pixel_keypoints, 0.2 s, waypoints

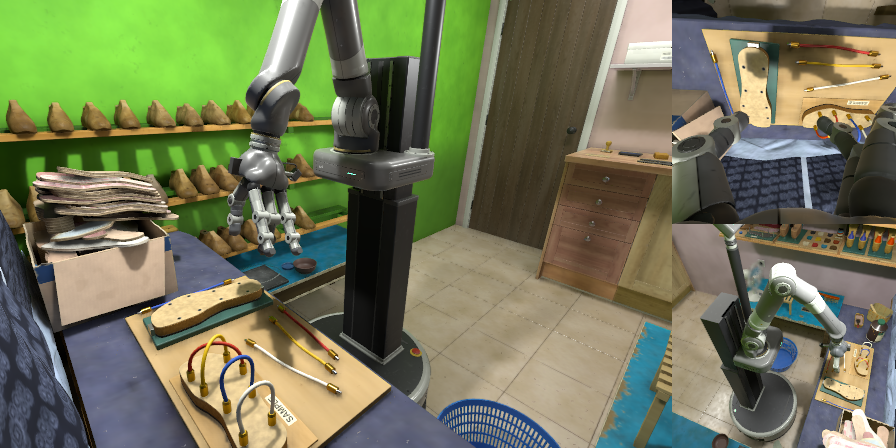R -180 22 720, -21 96 18, 67 28 -69, 94, tips 0 -61 176, 30 122 160, 0 57 178, -30 122 160. Base. Camera 498, 3 -93 -36

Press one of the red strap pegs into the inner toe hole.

R413456533389524531415552526t500498500i500503497m500499500r500503498 B500500500
